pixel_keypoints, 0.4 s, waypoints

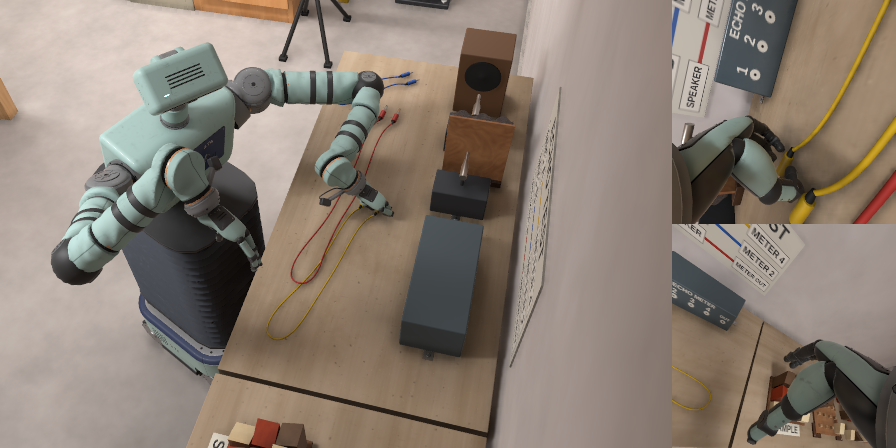R -186 50 1288, 2 61 79, 78 49 -40, 81, tips 13 -10 103, 18 89 104, 3 90 105. L 114 -33 1779, 24 33 91, -86 -37 36, 13, tips 14 -21 91, 14 -57 91, 5 -37 62. Base. Camera 1387, -3 -61 -79

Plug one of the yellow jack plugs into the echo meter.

R392479500 L533455500538478499547482501t501495500i501507500m500500500 B500500500
